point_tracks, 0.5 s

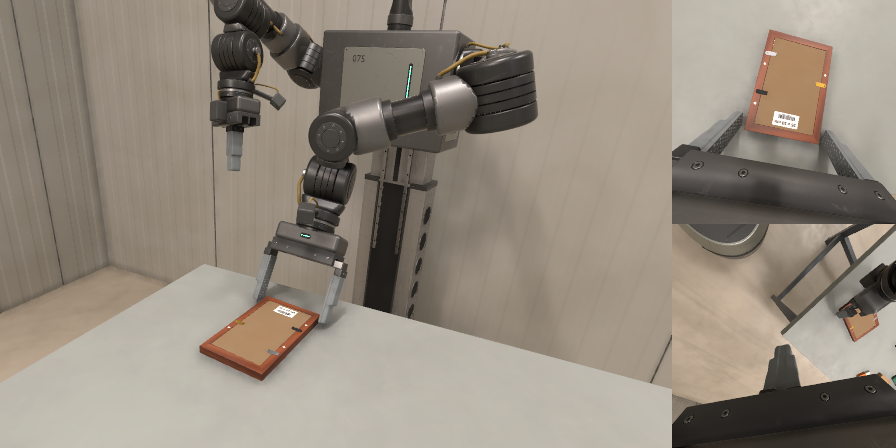R -199 -115 733, -7 99 11, 65 12 -75, 0. L -70 125 593, -29 95 -14, -89 -22 39, 110. Camera 1161, 8 -94 -34
0: (235.1, 100.2, 0.720)
1: (230.4, 163.6, 0.740)
2: (235.1, 163.7, 0.725)
10: (313.3, 229.9, 0.610)
11: (256.7, 290.4, 0.619)
12: (327.0, 315.4, 0.568)

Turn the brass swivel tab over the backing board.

0: (235.1, 100.2, 0.720)
1: (230.3, 163.7, 0.740)
2: (235.1, 163.7, 0.725)
10: (315.0, 203.3, 0.595)
11: (260.7, 266.8, 0.612)
12: (326.7, 288.5, 0.545)
